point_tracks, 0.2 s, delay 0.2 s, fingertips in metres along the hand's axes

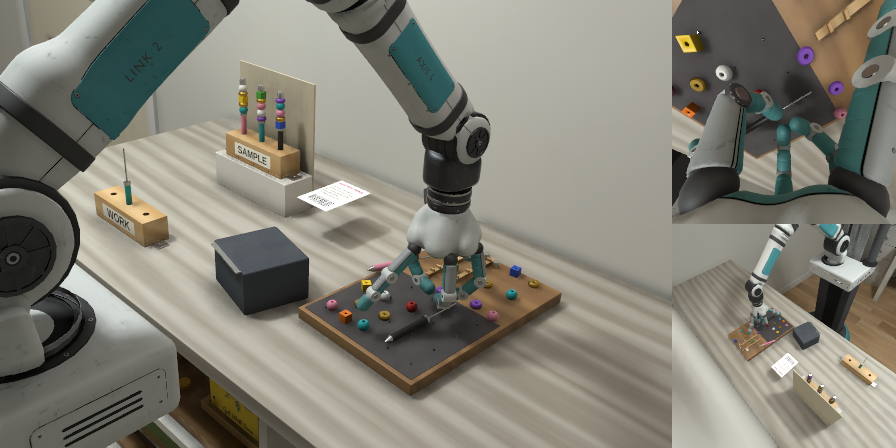R 147 107 1043, -3 89 46, 65 37 -67, 14, tips 0 -15 132, 113 -37 129, 9 12 133, -9 12 133, -113 -37 129. Base. Camera 622, 3 -89 -46
0: (444.6, 223.1, 0.989)
1: (427.5, 291.3, 1.055)
2: (445.0, 301.5, 1.032)
3 thumb: (0.000, -0.015, 0.132)
4 index: (0.113, -0.037, 0.129)
5 middle: (0.009, 0.012, 0.133)
6 ring: (-0.009, 0.012, 0.133)
7 little: (-0.113, -0.037, 0.129)
base: (0.000, 0.000, 0.000)

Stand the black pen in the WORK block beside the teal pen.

0: (456.0, 235.6, 1.011)
1: (438.7, 301.6, 1.077)
2: (456.2, 311.9, 1.054)
4 index: (0.113, -0.036, 0.128)
7 little: (-0.112, -0.037, 0.130)
